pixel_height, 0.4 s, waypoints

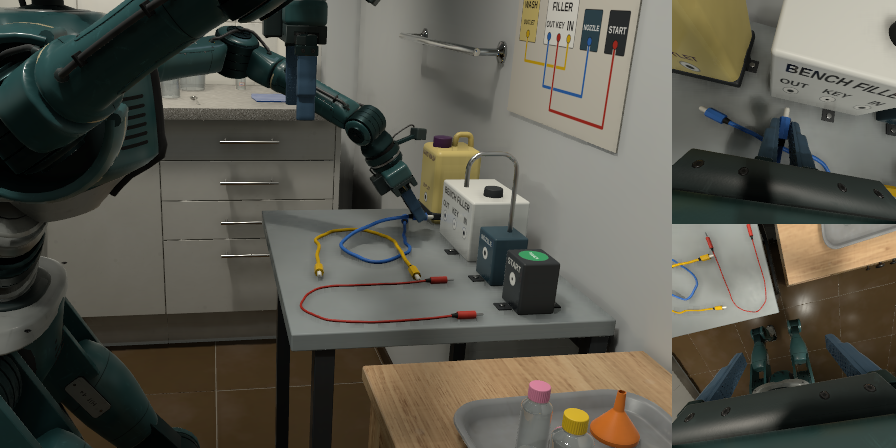R -41 124 866, 0 100 0, 17 0 -99, 110. L 177 399 1319, 55 83 9, 17 0 -99, 14. Base. Camera 452, 1 31 95, 100 -4 0

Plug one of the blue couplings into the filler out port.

L419212055500500498486 B500500500
